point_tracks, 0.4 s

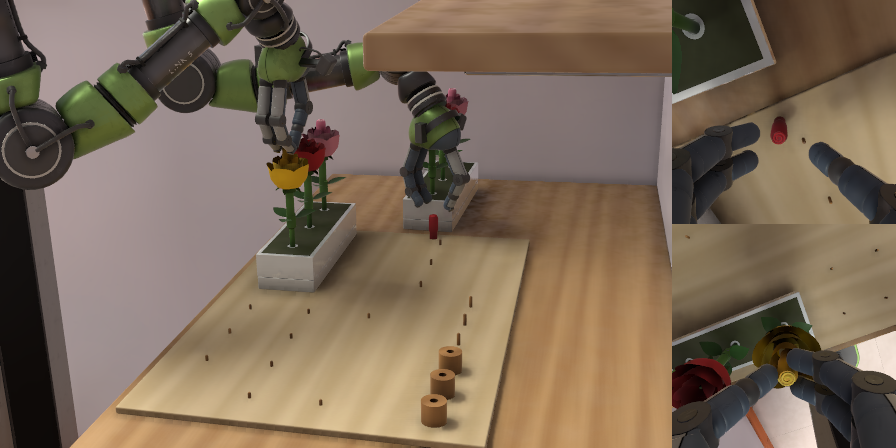R -68 -119 1363, 3 94 33, -51 30 -81, 7, tips 0 -13 146, 12 11 147, -12 11 147. L 163 -42 1564, 5 95 32, 72 19 -67, 36, tips 0 27 145, 12 -26 146, -12 -26 147. Base. Camera 546, -4 -95 -32
0: (283.3, 54.6, 1.323)
1: (292.5, 137.0, 1.373)
2: (282.1, 141.2, 1.352)
3: (0.000, -0.013, 0.146)
4: (0.012, 0.011, 0.147)
5: (-0.012, 0.011, 0.147)
10: (433.6, 125.5, 1.526)
11: (448.4, 200.4, 1.546)
12: (421.1, 194.5, 1.583)
13: (0.000, 0.027, 0.145)
14: (0.012, -0.026, 0.146)
15: (-0.012, -0.026, 0.147)
base: (0.000, 0.000, 0.000)

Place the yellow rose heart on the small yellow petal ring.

0: (285.1, 58.9, 1.329)
1: (293.0, 141.3, 1.376)
2: (285.3, 144.5, 1.360)
3: (0.000, -0.009, 0.145)
4: (0.012, 0.009, 0.147)
5: (-0.012, 0.009, 0.147)
10: (433.8, 125.6, 1.526)
11: (448.5, 200.5, 1.546)
12: (421.2, 194.5, 1.583)
